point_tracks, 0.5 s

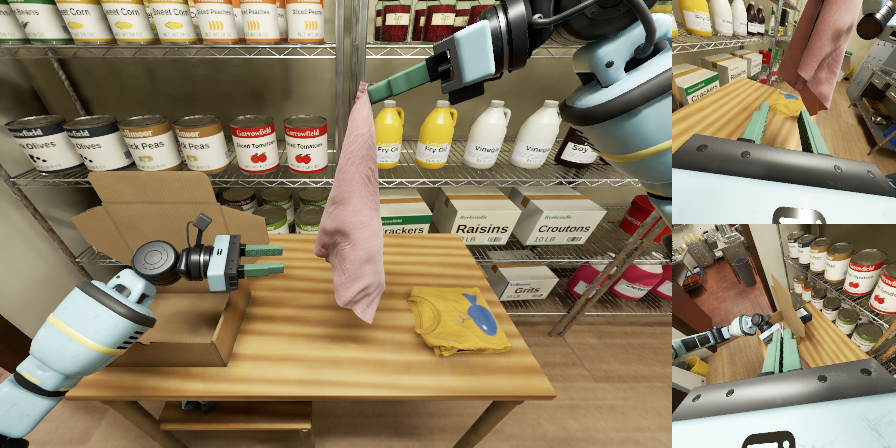R 57 -171 336, -86 16 48, 33 -56 76, 2. L -120 72 529, 96 -1 26, 22 57 -79, 41. Base. Head 0 36. Camera 1440, 0 -81 -59
0: (484.0, 45.2, 0.278)
1: (377.0, 92.4, 0.328)
2: (380.3, 89.6, 0.344)
10: (212.3, 260.8, 0.497)
11: (276.9, 268.7, 0.505)
12: (275.7, 248.5, 0.553)
base: (0.000, 0.000, 0.000)
head: (0.001, 0.629)

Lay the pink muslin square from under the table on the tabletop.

0: (483.9, 45.4, 0.278)
1: (377.1, 92.4, 0.328)
2: (380.3, 89.8, 0.344)
10: (221.6, 255.2, 0.506)
11: (283.9, 264.5, 0.507)
12: (284.5, 247.2, 0.548)
head: (0.001, 0.631)
